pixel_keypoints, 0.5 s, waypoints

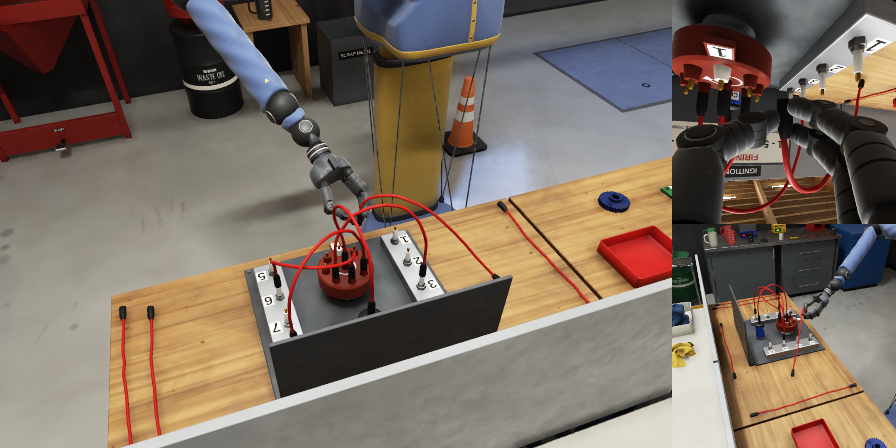R 52 -23 1272, 51 84 -21, 83 -40 39, 6, tips 0 -15 175, 15 12 177, -15 14 178. Base. Camera 1003, -4 -74 -67

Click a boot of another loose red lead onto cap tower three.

R508456459523519445530515441t500533480i500478490m500469483 B500500500
